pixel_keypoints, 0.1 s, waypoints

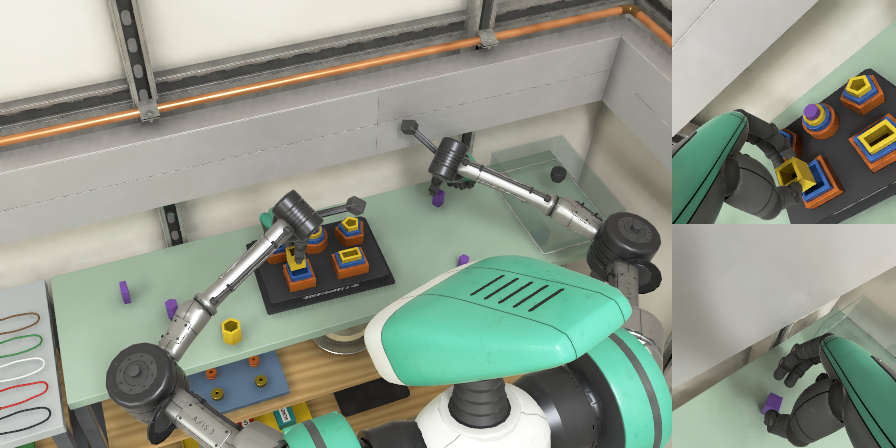R 216 -80 1586, -22 51 83, 68 -53 50, 33, tips 15 23 124, 24 71 125, 6 71 125, -10 40 66, -22 39 59. L -73 46 1400, 1 69 72, 29 69 -66, 22, tips 15 -27 124, 23 -64 125, 6 -64 126, -10 -43 56, -22 -42 51. Base. Camera 1975, 0 -69 -73

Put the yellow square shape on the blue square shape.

R623389500595451499611430501t499500500m500500500r500500500l500500500 L458466502463544506459528499t503473490i498514495m499515494r500500500l501502501 B500500500
